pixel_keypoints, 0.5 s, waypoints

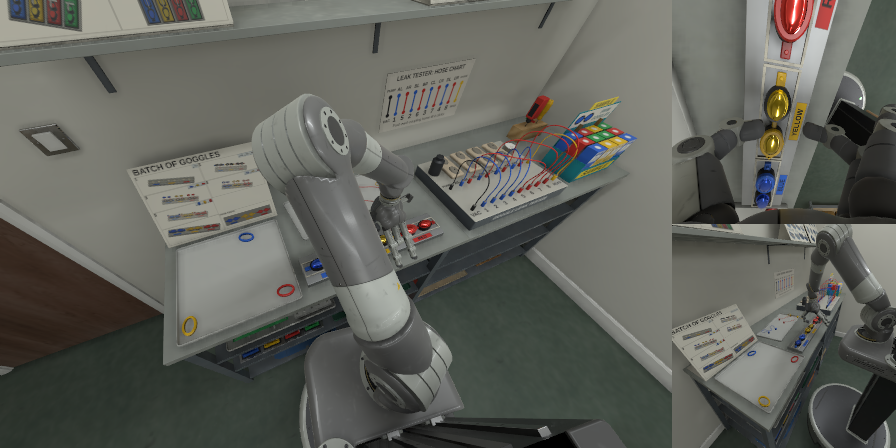R 167 45 856, 4 67 74, 50 63 -59, 47, tips 0 -36 158, 30 123 159, 0 34 160, -30 122 159. Base. Camera 1592, 0 -62 -78

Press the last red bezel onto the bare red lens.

R498515427493537439506560432i500502498m500500499r500502498 B500500500
